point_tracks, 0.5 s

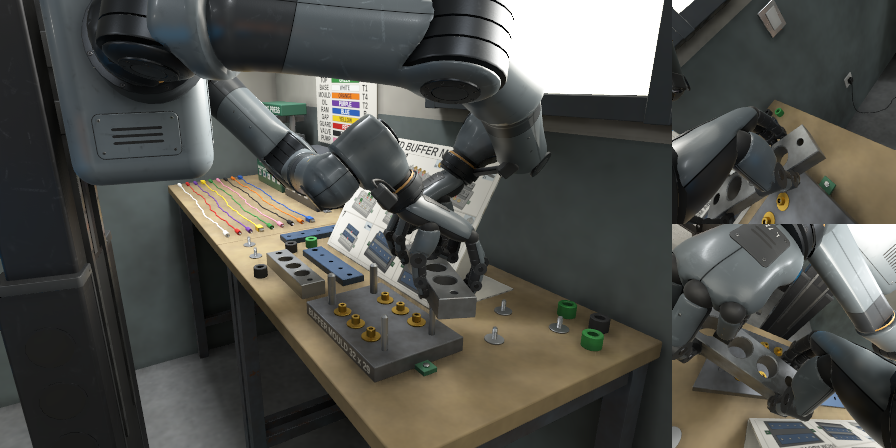R 142 47 772, 2 95 31, -100 5 -8, 44, tips 17 16 123, 26 77 125, 6 77 125, -13 42 57. L 152 87 649, 3 95 30, -99 6 -8, 44, tips 16 -17 124, 26 -78 125, 6 -78 125, -14 -43 56. Base. Camera 409, -3 -95 -30
0: (423.7, 180.6, 0.734)
1: (439.6, 250.6, 0.774)
2: (401.7, 252.6, 0.769)
3: (0.017, 0.016, 0.123)
4: (0.026, 0.077, 0.125)
5: (0.006, 0.077, 0.125)
6: (-0.013, 0.042, 0.057)
10: (447.7, 202.3, 0.614)
11: (422.0, 287.5, 0.647)
12: (466.9, 284.2, 0.652)
13: (0.016, -0.017, 0.124)
14: (0.026, -0.078, 0.125)
15: (0.006, -0.078, 0.125)
16: (-0.014, -0.043, 0.056)
base: (0.000, 0.000, 0.000)

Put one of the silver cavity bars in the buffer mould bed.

0: (381.5, 176.9, 0.784)
1: (392.4, 241.3, 0.832)
2: (368.1, 245.9, 0.813)
3: (0.020, 0.046, 0.115)
4: (0.025, 0.061, 0.122)
5: (0.006, 0.061, 0.119)
6: (-0.013, 0.041, 0.058)
10: (425.1, 193.7, 0.672)
11: (409.6, 274.0, 0.698)
12: (436.6, 267.7, 0.717)
13: (0.019, -0.046, 0.116)
14: (0.025, -0.063, 0.122)
15: (0.006, -0.062, 0.120)
16: (-0.013, -0.042, 0.057)
